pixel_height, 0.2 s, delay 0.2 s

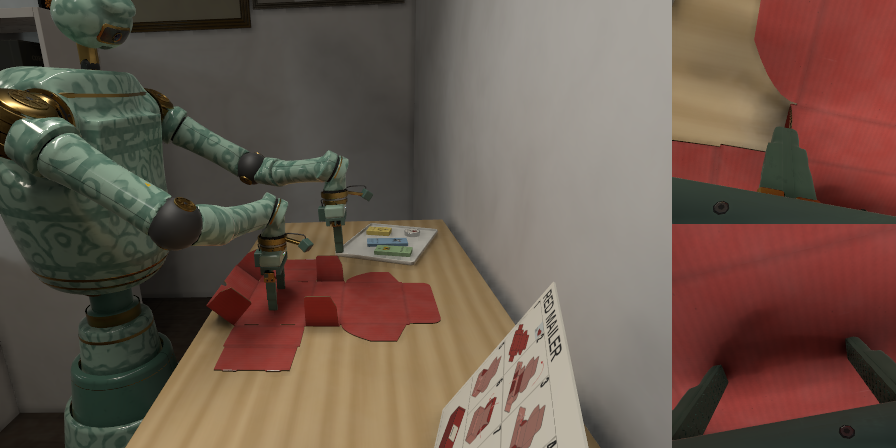R -161 475 1010, 0 100 0, -4 0 -100, 108. L -4 397 1116, 6 100 -5, -6 -5 -100, 0. Base. Camera 490, -1 29 96, 100 3 0

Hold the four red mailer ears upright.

R277299000494501501502 L346267039503500497500 B500500500
